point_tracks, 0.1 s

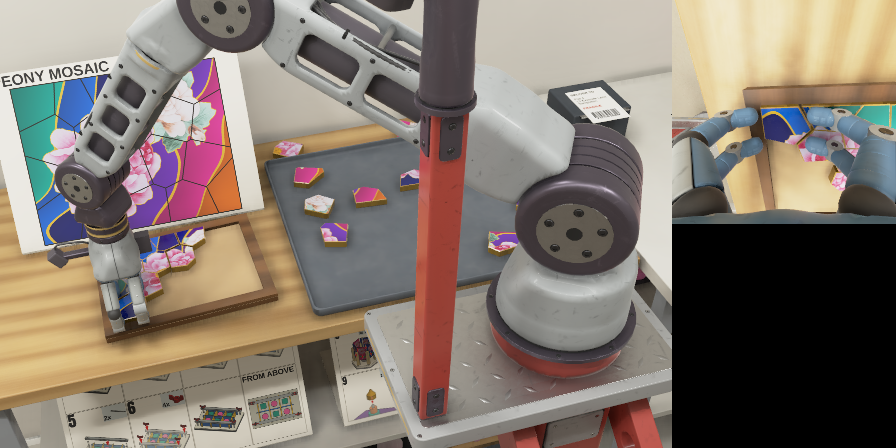R -316 129 1257, 4 79 61, -30 -58 76, 48, tips 18 -33 132, 18 31 130, -18 31 131, -18 -32 131. Base. Camera 903, -4 -78 -63
0: (112.3, 246.7, 1.184)
1: (130.9, 321.9, 1.231)
2: (126.2, 292.6, 1.283)
3: (0.018, -0.033, 0.132)
4: (0.018, 0.031, 0.130)
5: (-0.018, 0.031, 0.131)
6: (-0.018, -0.032, 0.131)
base: (0.000, 0.000, 0.000)

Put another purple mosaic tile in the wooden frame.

0: (112.6, 245.7, 1.181)
1: (131.3, 320.9, 1.230)
2: (126.2, 291.4, 1.281)
3: (0.018, -0.034, 0.132)
5: (-0.018, 0.035, 0.133)
